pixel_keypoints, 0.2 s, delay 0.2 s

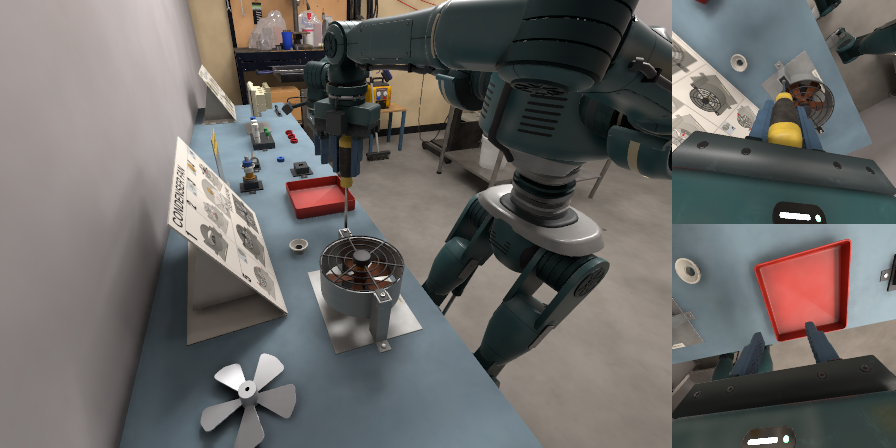R -42 -198 876, 0 82 57, -30 -54 79, 58. L 20 -110 597, 1 83 55, 85 29 -45, 30. Base. Camera 508, 0 -83 -56

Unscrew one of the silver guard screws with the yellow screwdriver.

R483332500 L510318502509418506508412497 B500500500
